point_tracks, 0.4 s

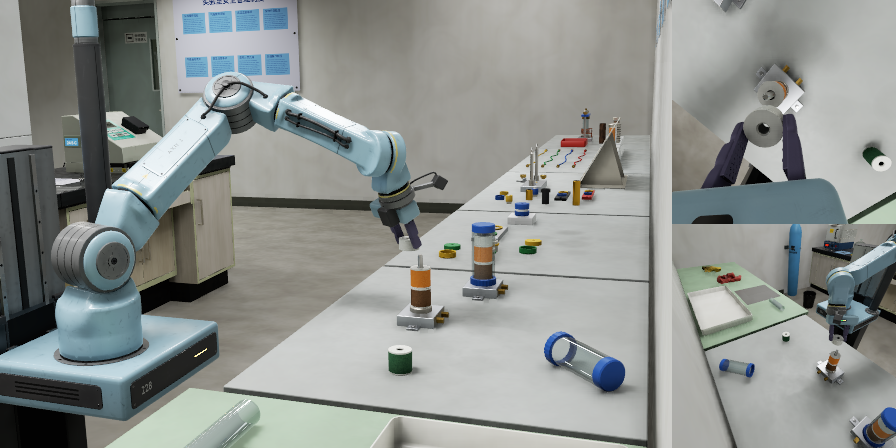R 152 33 1559, 36 85 38, 54 14 -83, 39. Camera 498, -3 -98 -18
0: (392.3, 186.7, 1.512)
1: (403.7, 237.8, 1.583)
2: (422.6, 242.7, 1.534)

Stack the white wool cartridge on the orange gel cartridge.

0: (395.8, 187.3, 1.517)
1: (407.7, 238.3, 1.586)
2: (425.3, 242.9, 1.541)
